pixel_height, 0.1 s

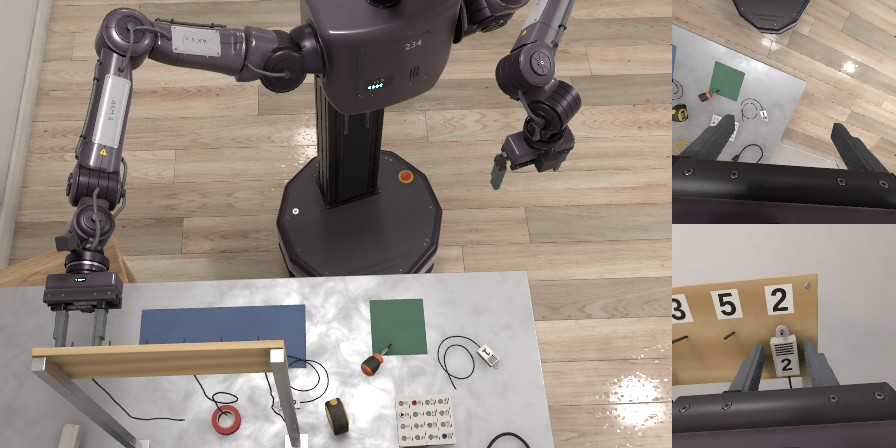R -395 1157 365, 4 0 -100, -100 0 -4, 45. L 350 1239 730, 0 100 0, 94 0 34, 110. Base. Camera 1713, 0 89 45, 100 0 0

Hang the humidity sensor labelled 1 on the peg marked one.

R077349556500500500500 L525172474500500500500 B500500500
